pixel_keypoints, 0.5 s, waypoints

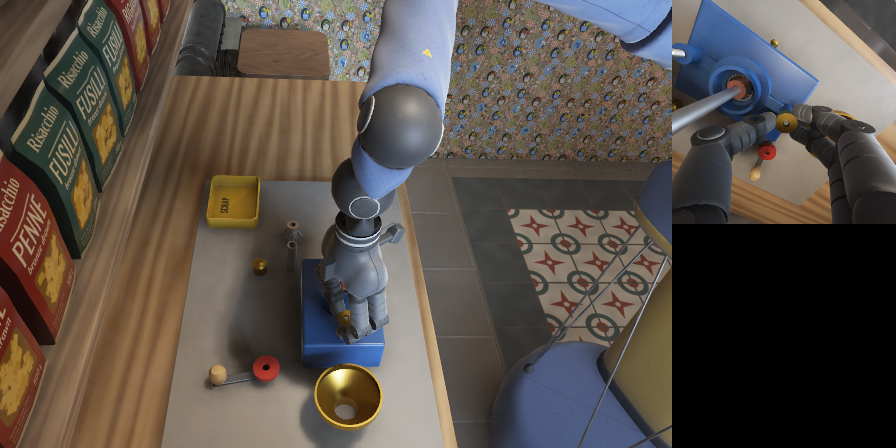R 14 139 854, -7 69 72, 55 63 -55, 16, tips 0 -20 176, 15 19 177, -15 18 177. Camera 843, 7 -69 -72

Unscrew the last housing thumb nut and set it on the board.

R515560496502635484515636509t500524489i500483493m500482493
